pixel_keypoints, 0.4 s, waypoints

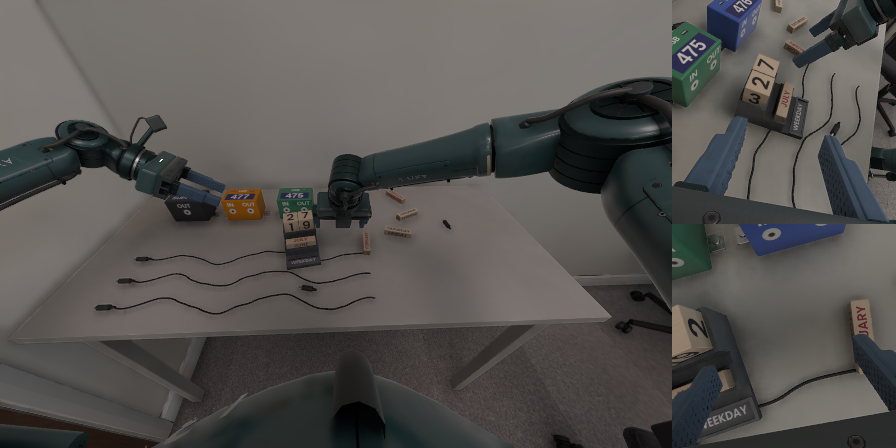R 10 -2 579, -5 38 93, 100 1 5, 102. L -260 -67 488, 80 33 50, 27 54 -80, 57. Base. Camera 478, 0 -75 -66

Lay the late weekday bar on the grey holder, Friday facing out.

R569448610537487593582496550 L314415500 B500500500
